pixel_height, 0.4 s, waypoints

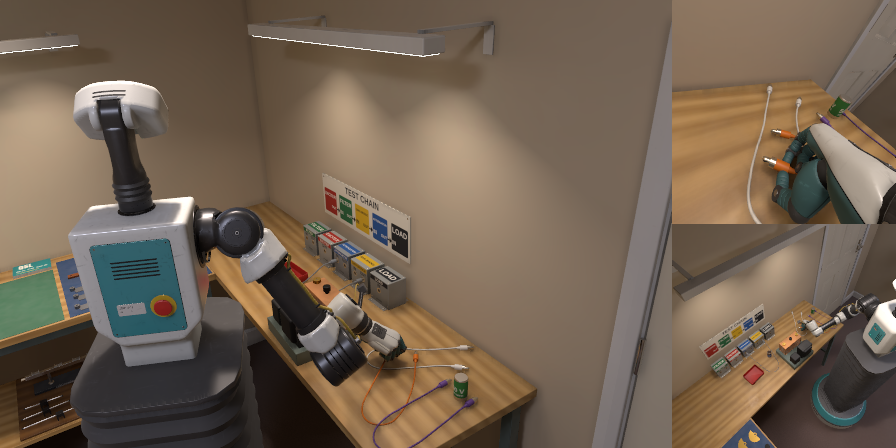R 95 979 1237, 12 95 29, 93 0 -37, 2, tips 18 34 106, 18 58 108, 7 43 65, -10 40 58, -21 40 52. Base. Camera 997, -3 41 91, 100 6 0

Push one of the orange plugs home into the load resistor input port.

R389352019500500500498t501510495i502488494m500501498r500502498l500502498 B500500500
